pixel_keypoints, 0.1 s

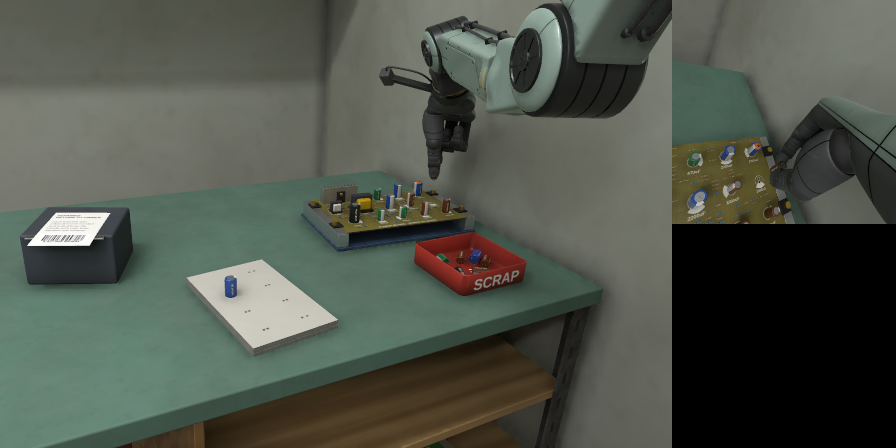R 185 -106 1056, -4 91 41, 35 -37 86, 0, tips 19 42 149, 22 68 150, 8 54 76, -13 52 67. Camera 1177, 5 -92 -38

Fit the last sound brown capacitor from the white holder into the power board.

R606317498597417497599410502t502512496i502487496m500500501r500500500
